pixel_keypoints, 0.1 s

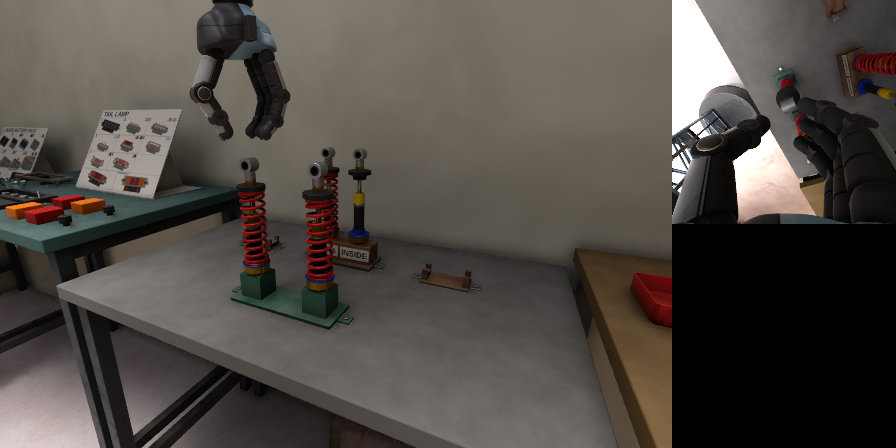R -156 -165 580, 0 95 30, 81 -18 56, 39, tips 0 -31 176, 30 26 178, 0 31 178, -30 26 178. Camera 343, 0 -95 -30

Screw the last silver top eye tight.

R394198455380323449422324463t500493500i500509500m500507499r500509500
